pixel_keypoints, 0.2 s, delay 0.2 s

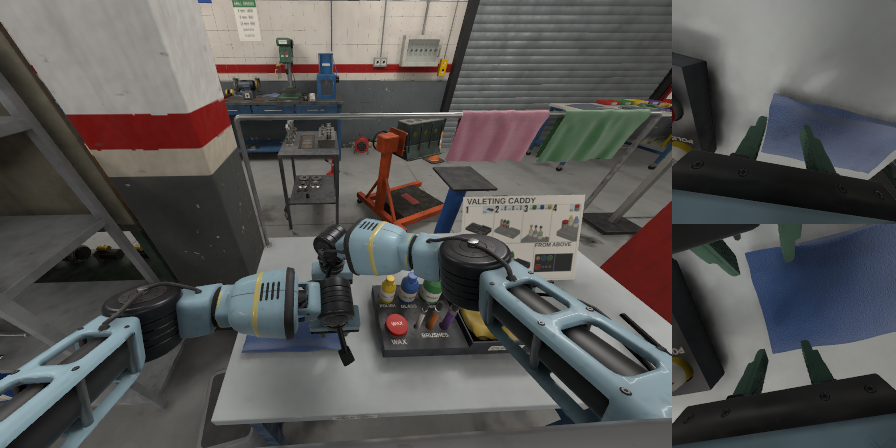R -10 218 680, 1 83 56, -100 3 -4, 47. L -4 284 590, -1 65 76, -100 3 -4, 47. Base. Camera 1454, 0 -79 -62

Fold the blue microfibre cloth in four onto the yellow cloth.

R495565503507606502485608502 L498638502485662502510660502 B500500500
